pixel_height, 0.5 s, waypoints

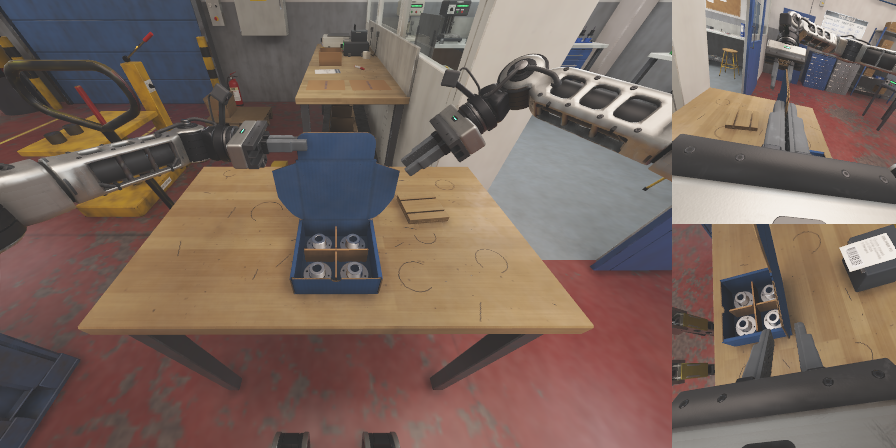R 155 242 419, -71 71 0, 0 0 100, 26. L -68 197 418, 100 0 0, 0 1 -100, 2. Base. Head 0 45. Camera 466, 0 71 71, 100 0 0

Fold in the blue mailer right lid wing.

R409163223 L299153259588499500498 B500500500
